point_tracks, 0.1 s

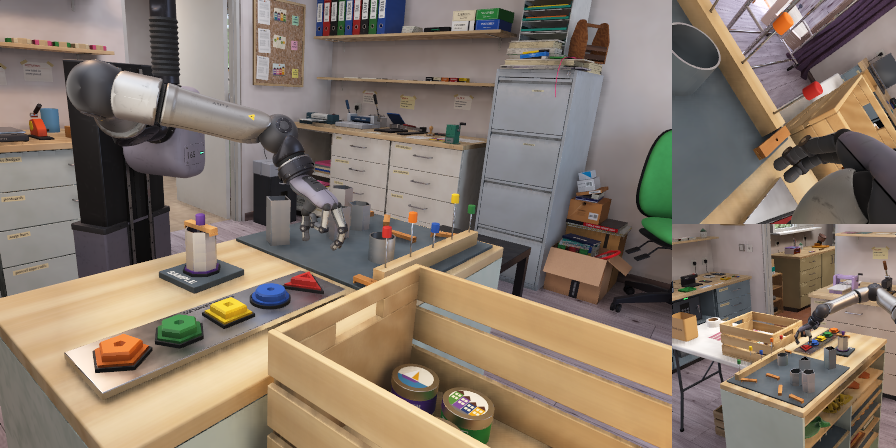R -27 27 834, -7 96 26, 84 20 -50, 52, tips 12 7 105, 20 72 105, 5 72 105, -8 34 55. Base. Camera 340, 5 -96 -28
0: (324.6, 171.5, 0.803)
1: (303.8, 233.7, 0.852)
2: (337.0, 242.3, 0.816)
3: (0.012, 0.007, 0.105)
4: (0.020, 0.072, 0.105)
5: (0.005, 0.072, 0.105)
6: (-0.008, 0.034, 0.055)
base: (0.000, 0.000, 0.000)

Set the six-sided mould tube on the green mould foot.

0: (338.8, 152.9, 0.882)
1: (316.1, 211.5, 0.925)
2: (354.0, 216.9, 0.903)
3: (0.012, 0.004, 0.104)
4: (0.020, 0.075, 0.105)
5: (0.005, 0.075, 0.105)
